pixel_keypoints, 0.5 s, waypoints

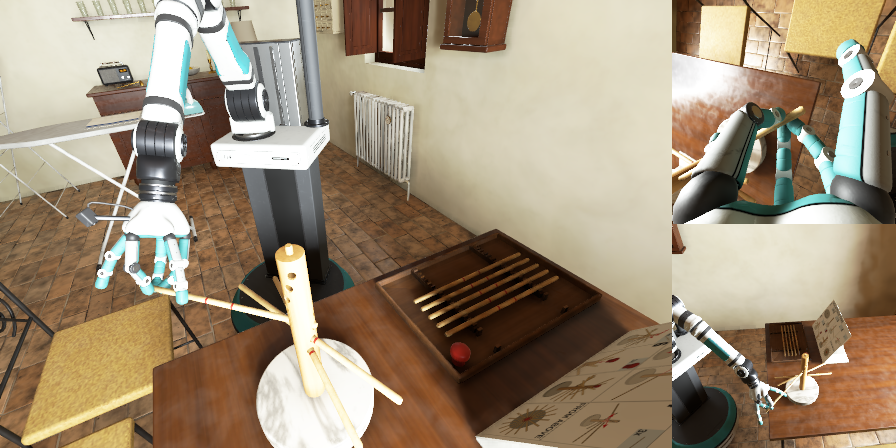R -321 109 572, -6 100 4, 32 -2 95, 5, tips 0 -11 146, 89 -29 145, 6 8 146, -6 9 146, -90 -29 145. Base. Camera 589, -7 -83 -55

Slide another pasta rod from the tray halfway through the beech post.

R362499453351607446365601459t500526480i501500500m491480486r510477482l500499500 B500500500
